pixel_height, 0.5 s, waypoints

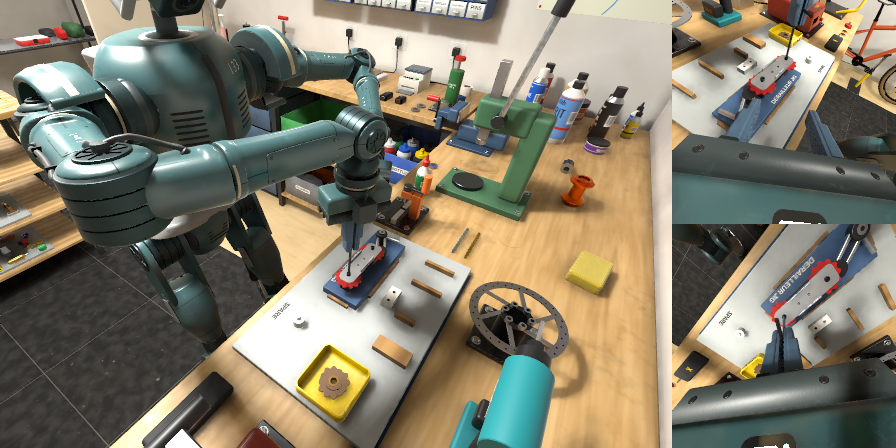R 41 412 447, 0 100 -1, 91 0 41, 3. L 69 458 613, -18 47 -86, -98 0 20, 60. Base. Camera 557, 2 64 77, 100 -3 0

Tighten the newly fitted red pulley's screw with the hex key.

R350243144501556499497 L359207099 B500500500
